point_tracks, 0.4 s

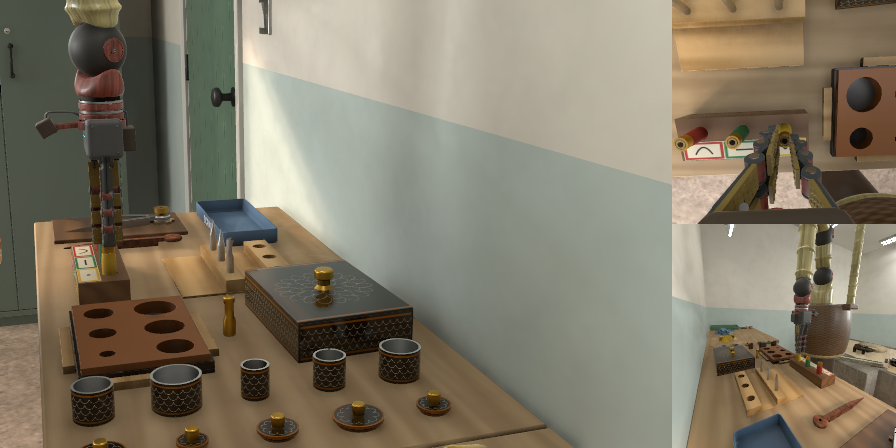R -350 14 1334, -1 97 25, 33 24 -92, 13. Camera 449, 1 -97 -25
0: (102.8, 154.6, 1.304)
1: (106.2, 229.2, 1.349)
2: (108.0, 234.5, 1.319)

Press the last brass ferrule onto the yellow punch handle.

0: (100.3, 169.9, 1.305)
1: (103.7, 244.0, 1.350)
2: (105.5, 249.6, 1.320)
